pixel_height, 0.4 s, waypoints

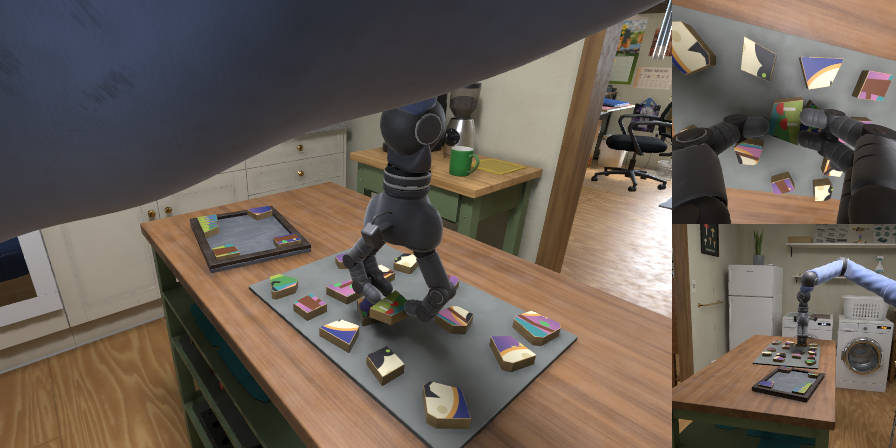R 88 344 506, -2 100 2, -73 -3 68, 35, tips 0 -30 159, 15 27 160, -15 28 160. Base. Camera 403, 0 39 92, 100 0 0

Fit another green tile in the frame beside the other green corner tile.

R335275063500465500496t500502499i500498499m500498499 B500500500
